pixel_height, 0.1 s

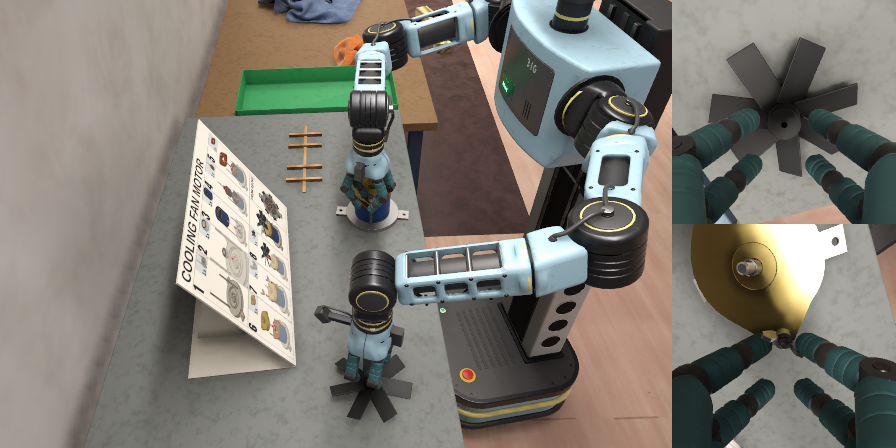R 44 759 835, 1 100 0, 91 -1 -42, 15, tips 19 -15 131, 19 16 131, -19 15 131, -19 -15 131. L 34 803 471, 0 100 0, 34 0 94, 32, tips 19 24 131, 19 -24 131, -19 -24 131, -19 24 131. Base. Camera 866, -2 70 71, 100 3 0

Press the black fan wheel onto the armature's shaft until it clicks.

R367199106500500500485t501502499i500497499m500500500r500500500 L370365062t500500499i500500500m500500500r500500500 B500500500
